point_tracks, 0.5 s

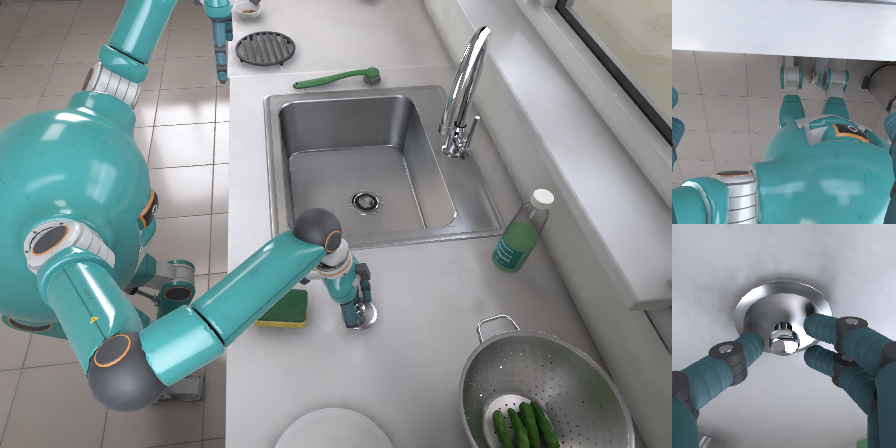R 44 153 850, 30 60 74, 8 -79 61, 25, tips 0 -21 145, 12 20 146, -12 21 146. L -228 -344 936, -10 62 78, 13 78 -61, 126, tips 0 75 145, 12 -74 147, -12 -74 147. Camera 1703, 3 -62 -79
0: (339.6, 272.2, 0.761)
1: (358.5, 317.2, 0.837)
2: (359.6, 295.3, 0.864)
3: (0.000, -0.021, 0.145)
4: (0.012, 0.020, 0.146)
5: (-0.012, 0.021, 0.146)
10: (216.0, -7.3, 0.842)
11: (221.5, 73.8, 0.891)
12: (222.7, 33.2, 0.980)
13: (0.000, 0.075, 0.145)
14: (0.012, -0.074, 0.147)
15: (-0.012, -0.074, 0.147)

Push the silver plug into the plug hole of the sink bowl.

0: (339.6, 272.6, 0.761)
1: (358.5, 315.5, 0.839)
2: (359.3, 297.9, 0.861)
3: (0.000, -0.019, 0.145)
4: (0.012, 0.014, 0.147)
5: (-0.012, 0.013, 0.146)
10: (216.3, -7.2, 0.842)
11: (221.7, 73.8, 0.891)
12: (222.9, 33.3, 0.980)
